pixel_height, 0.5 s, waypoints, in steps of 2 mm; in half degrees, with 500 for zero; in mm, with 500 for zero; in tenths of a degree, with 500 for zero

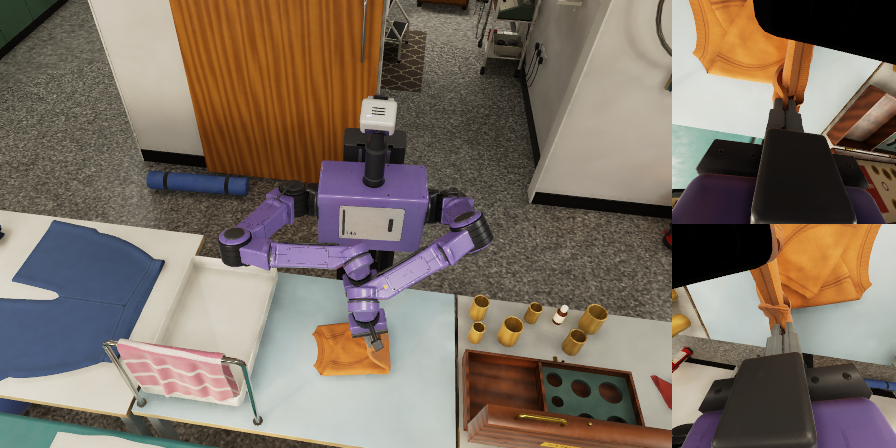R 100 1259 854, 17 99 2, -98 17 -9, 6. L 114 1259 724, 17 99 2, 98 -17 8, 6. Base. Camera 2215, 1 73 68, 100 -1 0

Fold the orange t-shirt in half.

R346309461502500489499 L352348461500500488499 B500500500
